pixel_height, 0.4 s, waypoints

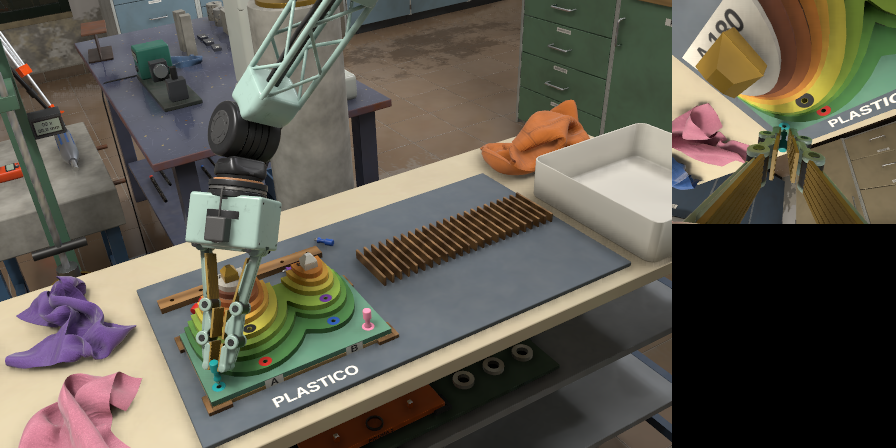R -235 675 758, -18 82 -55, 95 0 -31, 12. Camera 751, -5 52 85, 100 9 0

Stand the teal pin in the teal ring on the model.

R220357066501500501488
